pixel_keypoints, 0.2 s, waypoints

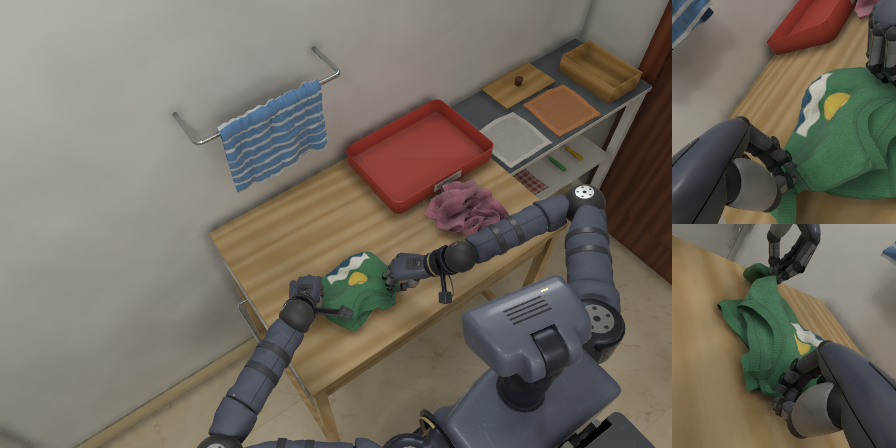R 159 168 1421, -13 54 83, -97 -24 1, 0, tips 15 44 122, 20 59 125, 4 58 125, -13 53 121, -28 55 109. L -47 194 1356, 9 47 88, -3 88 -47, 0, tips 17 -45 122, 22 -57 126, 5 -53 125, -13 -49 122, -28 -51 109. Base. Camera 2099, -8 -58 -81

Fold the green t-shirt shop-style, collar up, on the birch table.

R571562501564596501556593501t506534479i500476489m501488495r500499500l500501500 L474588500t504466479i497526487m500511494r500500500l501499499 B500500500
